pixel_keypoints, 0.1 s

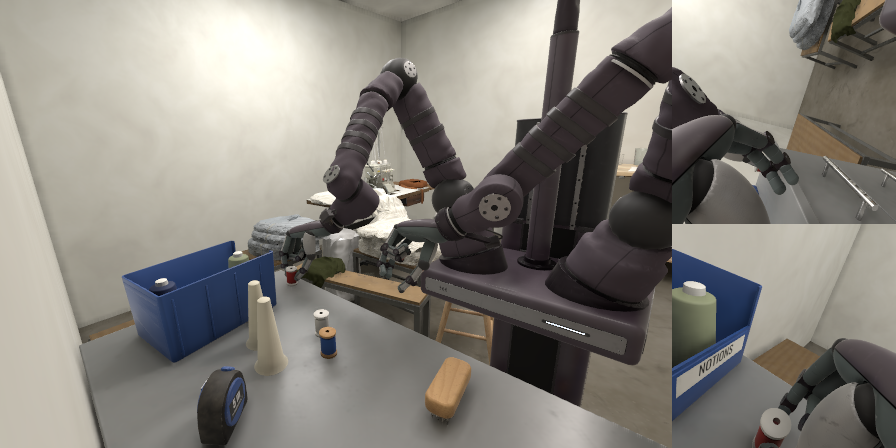R -109 121 784, -29 95 6, -84 -29 46, 4, tips 15 25 139, 15 53 140, 7 35 74, -9 34 64, -22 33 58. L 123 114 659, -51 85 14, 42 38 -82, 41, tips 15 -14 139, 24 -70 141, 6 -70 141, -9 -32 70, -22 -32 62. Camera 346, -5 -96 -26

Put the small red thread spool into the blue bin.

R469499496458570499453566494t501504499i500496499m500500498r500501498l500501498 L589507500567593496548568504t500500500i500500500m500501500r500500500l500499499
